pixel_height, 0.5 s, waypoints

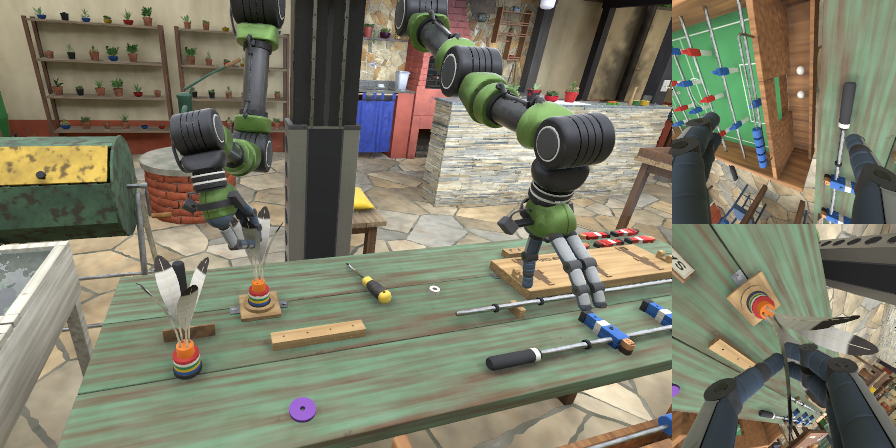R -153 374 703, 38 84 39, 10 -45 89, 0, tips 0 -8 145, 12 6 146, -12 7 146. L 372 335 516, 19 91 -38, -10 40 91, 126, tips 0 75 145, 12 -74 147, -12 -74 147. Base. Camera 571, 2 42 91, 100 -6 0

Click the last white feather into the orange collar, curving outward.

R251243186t500511495i500490496m500491496 L554287237 B500500500
